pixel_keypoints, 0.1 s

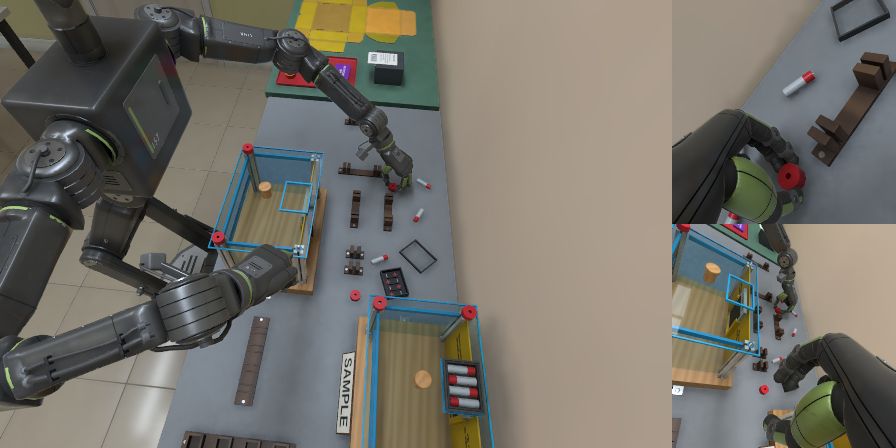R -116 103 623, 2 48 87, 51 -76 41, 33, tips 14 22 124, 23 71 125, 7 71 125, -10 40 66, -22 39 60. L 183 -121 1135, -3 55 83, -87 -42 25, 20, tips 14 -26 124, 25 -61 126, 6 -62 125, -10 -40 62, -21 -40 56. Base. Camera 892, 3 -55 -83

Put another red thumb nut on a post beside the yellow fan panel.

R418545500t500500500i500500500m500500500r500500500l500500500 L564398490554436490561440493t502483496i498511497m500506498r500500497l500500499
